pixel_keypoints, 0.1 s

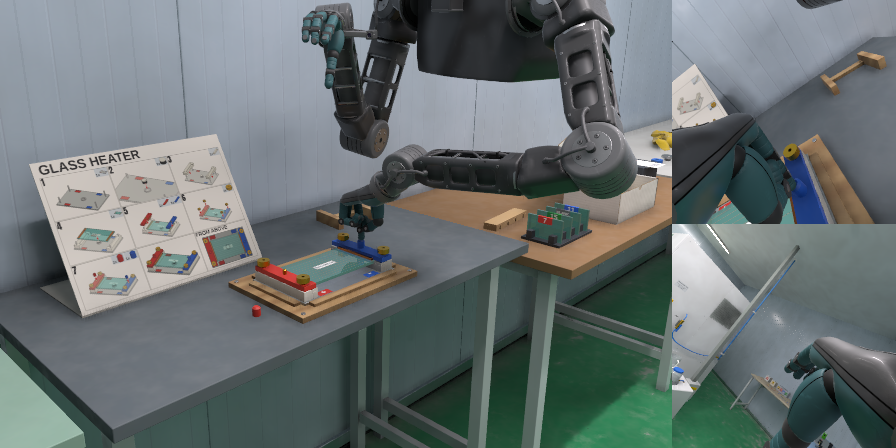R -19 -293 1201, -11 89 -45, -10 -46 -88, 96, tips 15 -12 123, 21 106 124, 4 106 125, -13 107 122. L 49 24 1425, -11 90 43, 71 37 -60, 0, tips 21 -43 81, 18 -42 122, 7 -43 74, -10 -40 66. Base. Camera 546, 0 -95 -31

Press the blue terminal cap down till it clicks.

R496181500 L531454506528534503521528504t500499500i498488504m500501500r500500500 B500500500
